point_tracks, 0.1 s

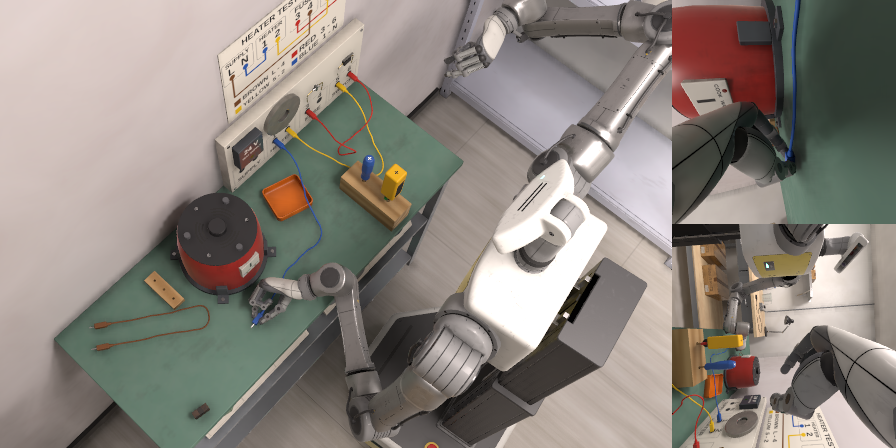R 274 -377 1693, -84 29 45, -10 73 -67, 19, tips 15 26 134, 17 76 135, 7 47 80, -10 43 71. L -196 232 1789, -55 80 23, 79 59 -16, 0, tips 16 -37 134, 18 -59 135, 7 -47 77, -11 -43 69. Base. Camera 1755, 6 -40 -92
0: (497.1, 45.2, 1.639)
1: (449.6, 60.9, 1.706)
2: (449.7, 70.4, 1.680)
3: (0.015, 0.026, 0.134)
4: (0.017, 0.076, 0.135)
5: (0.007, 0.047, 0.080)
6: (-0.010, 0.043, 0.071)
10: (282.9, 277.6, 1.761)
11: (260.5, 317.1, 1.788)
12: (254.4, 312.2, 1.791)
13: (0.016, -0.037, 0.134)
14: (0.018, -0.059, 0.135)
15: (0.007, -0.047, 0.077)
16: (-0.011, -0.043, 0.069)
base: (0.000, 0.000, 0.000)

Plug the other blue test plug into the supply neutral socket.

0: (497.2, 45.2, 1.639)
1: (449.6, 60.9, 1.706)
2: (449.7, 70.4, 1.680)
3: (0.015, 0.025, 0.134)
4: (0.016, 0.075, 0.135)
10: (283.0, 277.5, 1.761)
11: (260.6, 316.9, 1.788)
12: (254.4, 312.0, 1.791)
13: (0.022, -0.078, 0.112)
14: (0.026, -0.021, 0.111)
15: (0.007, -0.047, 0.074)
16: (-0.011, -0.043, 0.066)
